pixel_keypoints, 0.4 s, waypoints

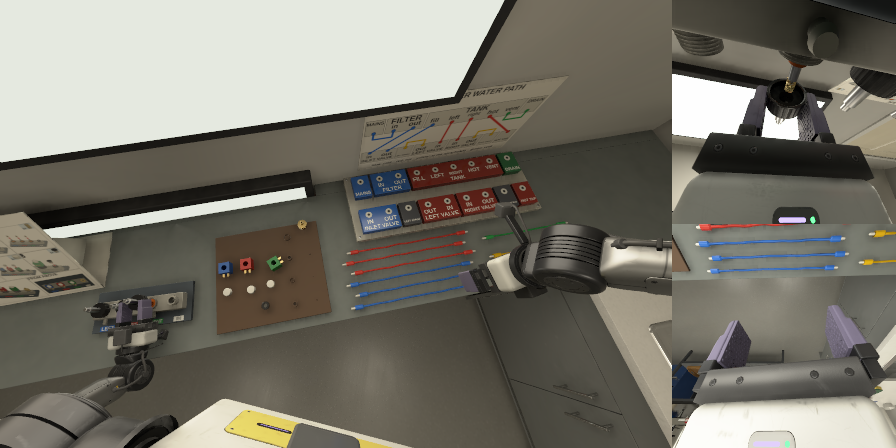R 307 97 504, -4 29 96, 94 -30 13, 94. L -551 224 695, -14 -96 25, -99 13 -5, 40. Base. Head 12 69. Camera 836, 0 -36 -93

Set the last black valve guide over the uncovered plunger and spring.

R700558500 L302689525296622525314618524 B500500500
